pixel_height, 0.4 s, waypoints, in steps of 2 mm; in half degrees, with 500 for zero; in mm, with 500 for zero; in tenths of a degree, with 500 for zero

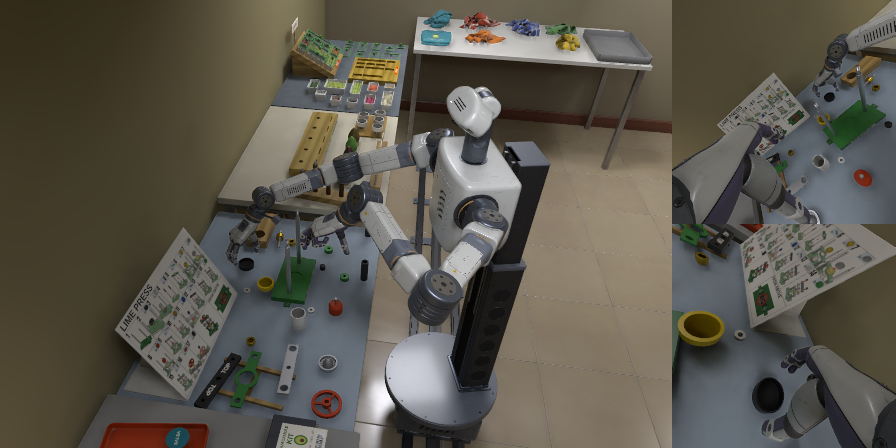R -301 1277 1445, 0 100 0, -75 0 -66, 79, tips 15 -1 124, 24 94 126, 6 94 125, -10 41 66, -21 39 60. L -10 985 1152, 0 100 0, 97 0 -25, 96, tips 15 12 123, 23 -106 124, 6 -106 125, -10 -40 66, -22 -39 60. Base. Camera 2088, 1 62 79, 100 -2 0

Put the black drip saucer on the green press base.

R245261389500500500481t500511500i500491500m500491500r500500500l500500500 L325247551t500500500i500500500m500500500r500500500l500500500
